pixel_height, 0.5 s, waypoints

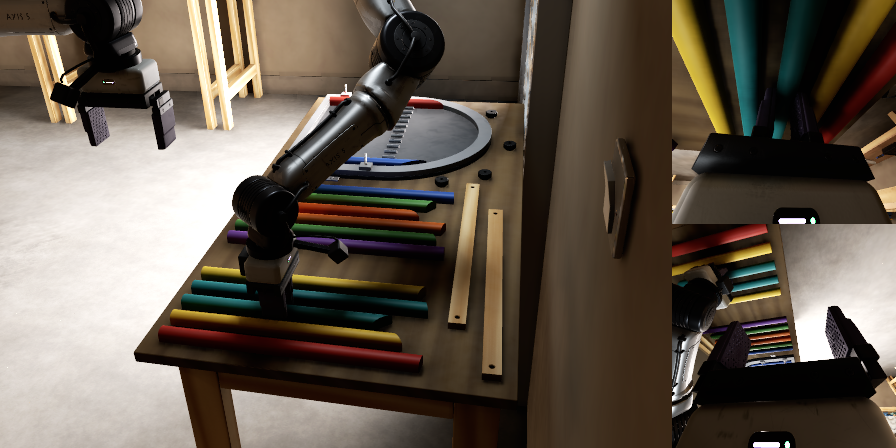R -309 371 910, 0 100 0, -97 0 24, 94. L -127 645 868, 0 100 0, -24 1 -97, 21. Base. Camera 669, -3 50 86, 100 6 0

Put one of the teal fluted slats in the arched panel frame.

L278259089499500500479 B500500500
